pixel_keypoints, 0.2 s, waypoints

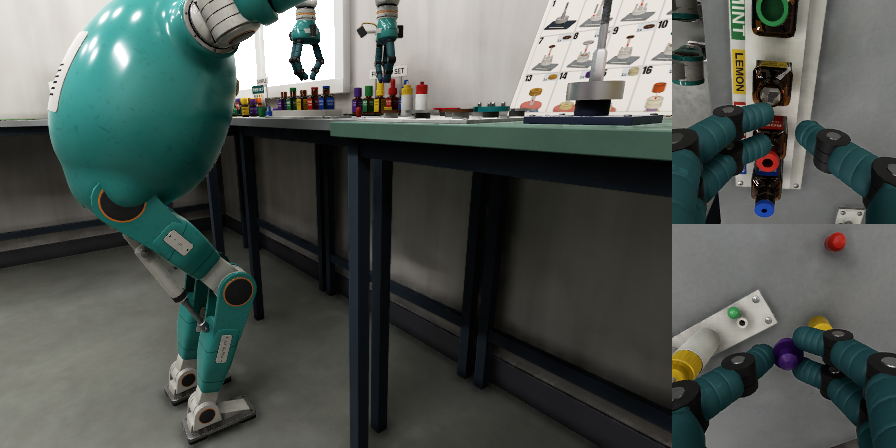R 143 -420 1137, 2 96 28, -18 -27 95, 10, tips 0 -14 145, 12 14 146, -12 13 146. L -84 -449 1204, 2 96 28, 80 -18 57, 14, tips 0 16 145, 12 -15 146, -12 -16 146. Base. Camera 883, -2 -96 -28

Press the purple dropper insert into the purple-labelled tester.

R538210514539277518537279509t500512495i500491496m500491497 L465216540473279543459278535t500509500i500491500m500491501 B500500500
